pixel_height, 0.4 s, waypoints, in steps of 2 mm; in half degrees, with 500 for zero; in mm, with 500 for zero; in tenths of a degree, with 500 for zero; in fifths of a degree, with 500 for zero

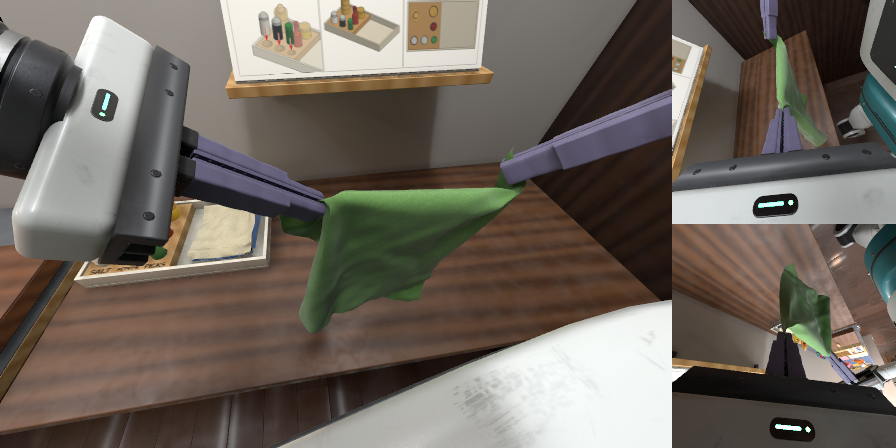R 191 153 213, -61 73 30, -59 -17 -79, 2. L -27 168 172, 67 67 33, 15 31 -94, 2. Base. Head -19 49. Camera 1303, 0 75 66, 100 0 0

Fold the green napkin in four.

R517180569512477496498 L315229551499500501499 B500500500 E501500
